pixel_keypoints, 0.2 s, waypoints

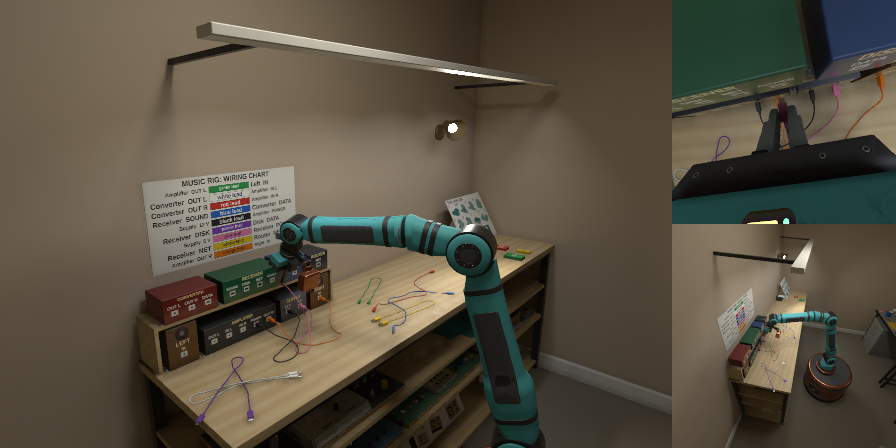R -197 197 1487, -30 80 51, 69 -18 70, 12. Camera 733, -1 -97 -24

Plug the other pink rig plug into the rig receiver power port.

R450542505439582508444580502
